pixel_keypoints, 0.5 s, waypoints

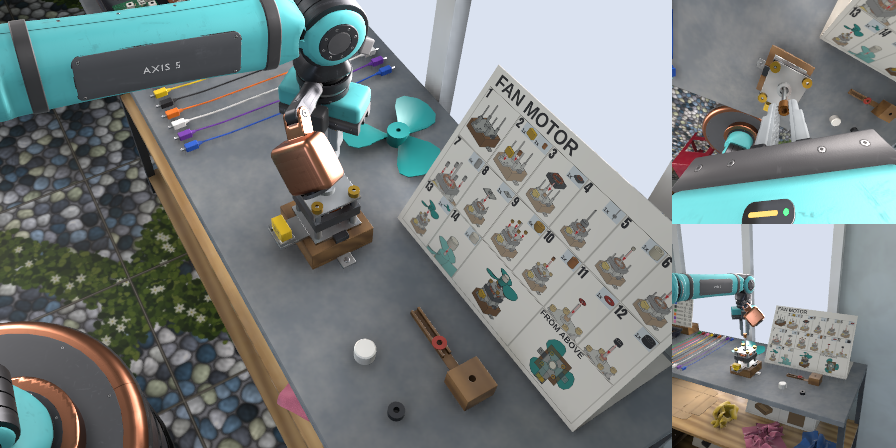R -15 -104 970, 0 58 81, 93 30 -21, 15. Camera 926, 0 -58 -81

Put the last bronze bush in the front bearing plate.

R488337547482422541495427544
